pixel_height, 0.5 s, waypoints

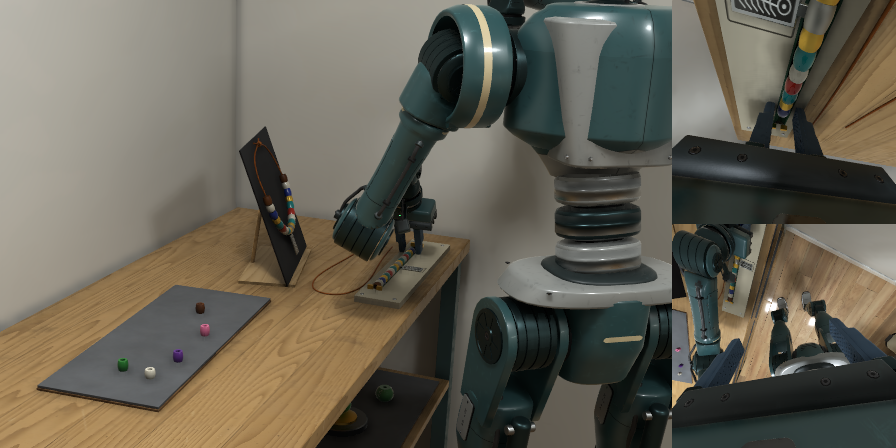R 299 240 1621, 0 100 0, 97 0 24, 110. L 176 573 1799, 16 89 42, -94 0 35, 25. Base. Camera 601, 1 28 96, 100 -4 0

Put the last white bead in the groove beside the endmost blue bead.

L400235061496500501500 B500500500
